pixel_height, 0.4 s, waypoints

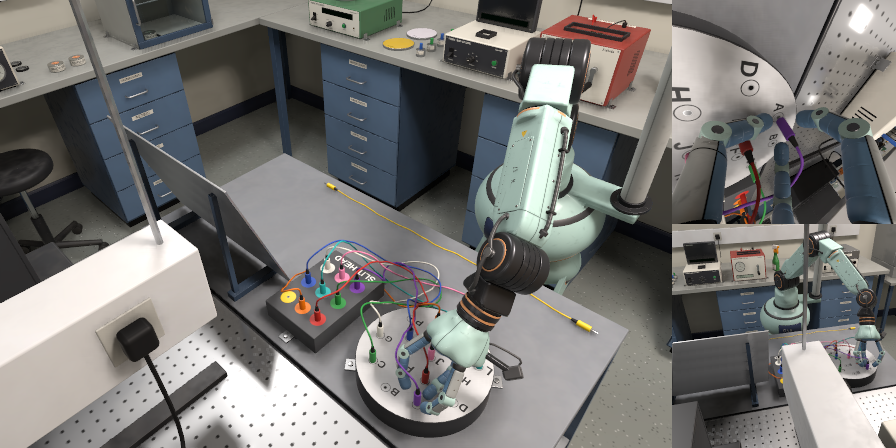R 104 696 431, -50 82 -29, -69 -58 -44, 33, tips 0 -23 146, 24 10 144, -23 10 144. Base. Camera 766, -3 63 78, 100 4 0

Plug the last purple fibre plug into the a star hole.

R417394072520500465497t500500501i497503503m503502503 B500500500
